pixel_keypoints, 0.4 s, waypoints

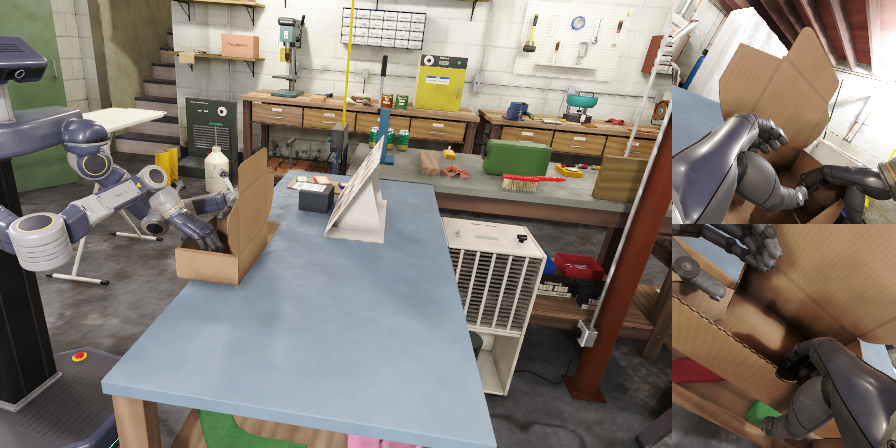R -363 88 1176, -4 92 38, 99 9 -11, 69, tips 15 5 124, 21 86 126, 4 91 125, -13 89 122, -27 90 109. L -298 -26 1254, -26 48 -84, -90 19 39, 61, tips 19 -10 125, 21 -86 126, 4 -86 125, -12 -88 122, -25 -91 108. Base. Camera 575, 7 -92 -38

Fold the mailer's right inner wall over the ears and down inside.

R361482498347540499383547498t500495500i499512499m500503501r500505500l500505498 L415465502385495503410487501t486509498i500500500m500500500r500500500l490507501 B500500500
